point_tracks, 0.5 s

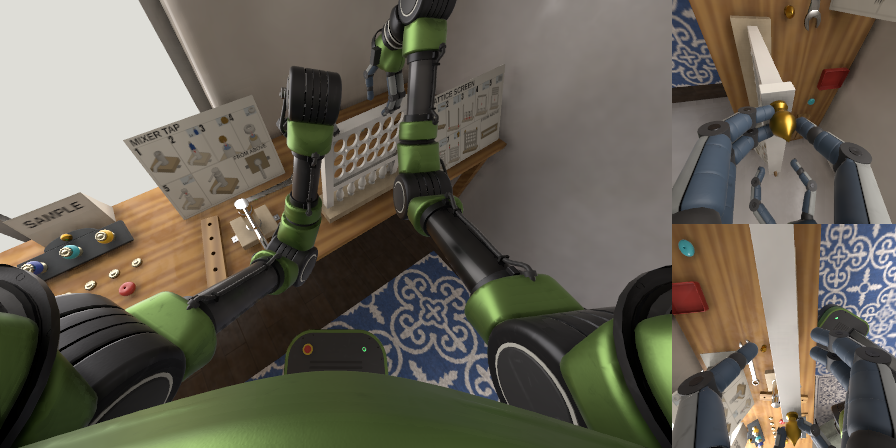R 116 -325 638, -2 52 86, 55 72 -42, 57, tips 0 -38 145, 12 37 147, -12 36 146. L -28 -242 592, 19 4 98, -51 -85 14, 20, tips 0 20 145, 12 -19 146, -12 -17 146. Base. Head 0 60. Camera 770, 0 -50 -87
0: (387.7, 49.4, 0.535)
1: (369.7, 93.5, 0.654)
2: (387.9, 108.3, 0.621)
3: (0.000, -0.038, 0.145)
4: (0.012, 0.037, 0.147)
5: (-0.012, 0.036, 0.146)
10: (309.5, 97.7, 0.474)
11: (319.7, 118.2, 0.595)
12: (327.9, 131.2, 0.589)
13: (0.000, 0.020, 0.145)
14: (0.012, -0.019, 0.146)
15: (-0.012, -0.017, 0.146)
base: (0.000, 0.000, 0.000)
head: (0.002, 1.048)

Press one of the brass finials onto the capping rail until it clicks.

0: (387.7, 49.5, 0.535)
1: (369.7, 93.6, 0.654)
2: (387.9, 108.3, 0.621)
5: (-0.012, 0.037, 0.146)
10: (309.5, 97.7, 0.475)
11: (317.4, 114.8, 0.597)
12: (330.2, 135.0, 0.588)
13: (0.000, 0.031, 0.145)
14: (0.012, -0.030, 0.146)
15: (-0.012, -0.030, 0.146)
